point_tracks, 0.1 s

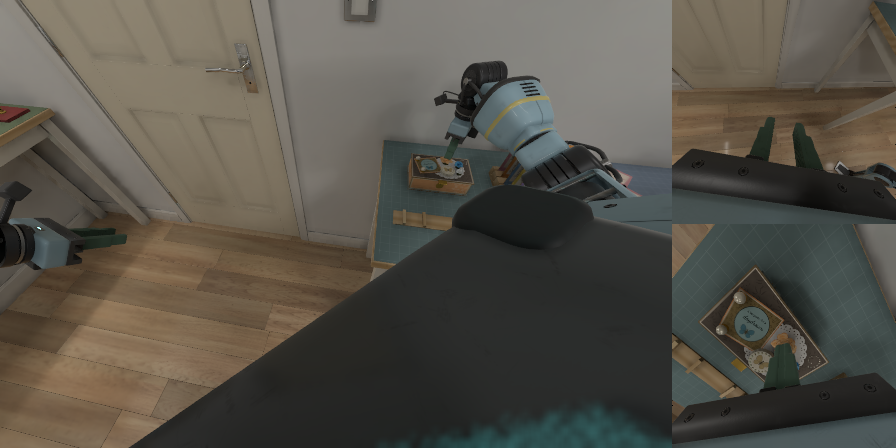R 341 -210 722, 0 61 79, 57 -65 50, 0. L -469 26 504, 30 -5 95, 90 35 -27, 27. Base. Head -34 53. Camera 536, 0 -61 -80
0: (465.7, 115.0, 0.627)
1: (447.2, 155.1, 0.717)
2: (449.5, 151.8, 0.727)
10: (24.5, 242.2, 0.390)
11: (119.3, 239.2, 0.498)
12: (104.9, 231.1, 0.510)
base: (0.000, 0.000, 0.000)
head: (-0.600, 0.921)

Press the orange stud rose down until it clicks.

0: (464.4, 117.9, 0.633)
1: (446.2, 157.3, 0.723)
2: (448.5, 154.0, 0.733)
10: (24.6, 242.3, 0.390)
11: (119.4, 239.3, 0.498)
12: (105.0, 231.2, 0.511)
